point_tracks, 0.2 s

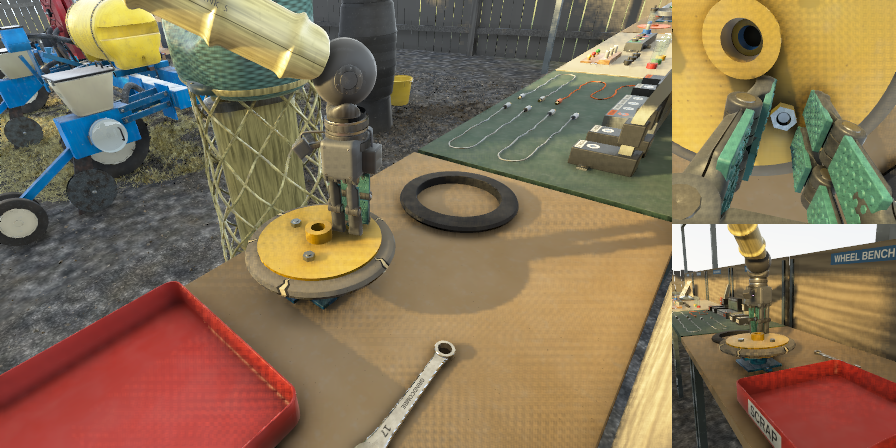R 26 -11 647, 6 83 55, 41 -53 75, 24. Base. Camera 462, -7 -83 -55
0: (347.0, 149.3, 0.581)
1: (345.1, 223.3, 0.631)
2: (355.2, 209.8, 0.664)
base: (0.000, 0.000, 0.000)

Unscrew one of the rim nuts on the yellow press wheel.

0: (347.5, 149.4, 0.580)
1: (340.7, 221.7, 0.636)
2: (360.4, 211.3, 0.658)
